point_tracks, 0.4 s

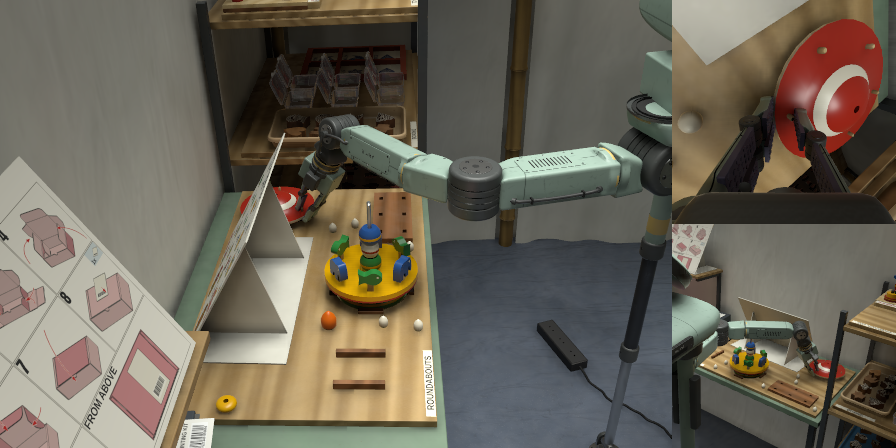R -71 -37 1715, -32 64 69, -76 -61 21, 21. Base. Camera 916, -6 -85 -53
0: (320.6, 171.9, 1.631)
1: (311.7, 212.5, 1.710)
2: (298.5, 201.8, 1.719)
base: (0.000, 0.000, 0.000)

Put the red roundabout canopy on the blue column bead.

0: (331.2, 153.9, 1.600)
1: (319.8, 195.5, 1.678)
2: (308.8, 187.7, 1.684)
